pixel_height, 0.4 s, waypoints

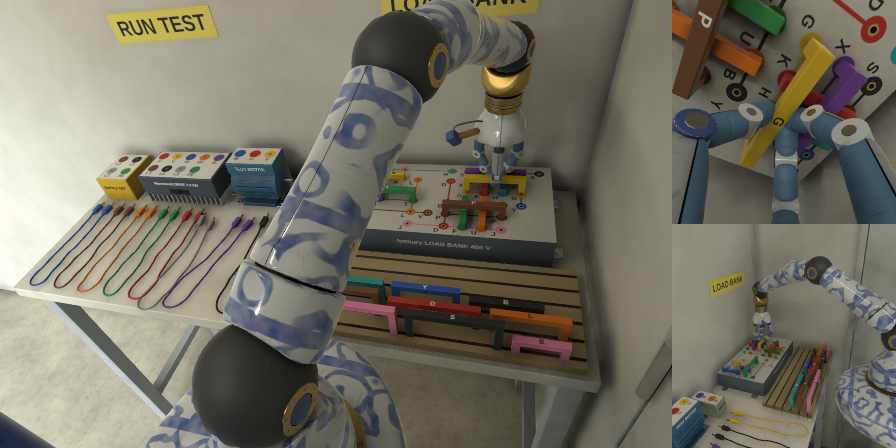R 215 555 690, -1 100 2, 26 -2 97, 4, tips 0 -15 145, 3 5 145, -6 6 143. Base. Camera 645, -12 67 73, 99 17 0

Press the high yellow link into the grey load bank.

R494180076500500500542t500536473i464473452m535478459 B500500500
